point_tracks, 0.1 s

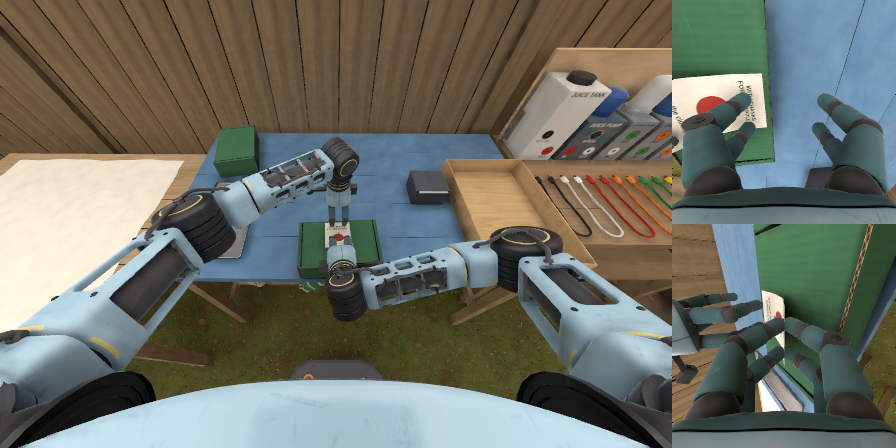R 10 63 610, -3 -29 96, 3 96 29, 0, tips 18 -5 130, 19 6 130, -19 6 130, -19 -6 130. L 5 -40 686, -1 47 88, -4 -88 47, 68, tips 19 42 131, 19 -42 131, -19 -42 131, -19 42 131. Base. Head 0 54. Camera 1446, 0 -58 -81
0: (341.4, 267.0, 0.495)
1: (338.6, 242.6, 0.607)
2: (338.8, 249.5, 0.613)
3: (0.018, -0.005, 0.130)
4: (0.019, 0.006, 0.130)
5: (-0.019, 0.006, 0.130)
6: (-0.019, -0.006, 0.130)
10: (337.4, 185.7, 0.580)
11: (335.9, 197.9, 0.706)
12: (337.2, 222.5, 0.665)
13: (0.019, 0.042, 0.131)
14: (0.019, -0.042, 0.131)
15: (-0.019, -0.042, 0.131)
16: (-0.019, 0.042, 0.131)
base: (0.000, 0.000, 0.000)
head: (0.001, 0.948)

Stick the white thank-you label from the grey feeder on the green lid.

0: (341.1, 265.8, 0.495)
1: (338.4, 243.2, 0.609)
2: (338.6, 250.1, 0.614)
3: (0.019, 0.004, 0.126)
4: (0.019, -0.006, 0.124)
5: (-0.019, -0.004, 0.125)
6: (-0.019, 0.005, 0.125)
10: (337.0, 189.5, 0.590)
11: (335.7, 200.6, 0.717)
12: (337.1, 225.2, 0.676)
head: (0.002, 0.947)
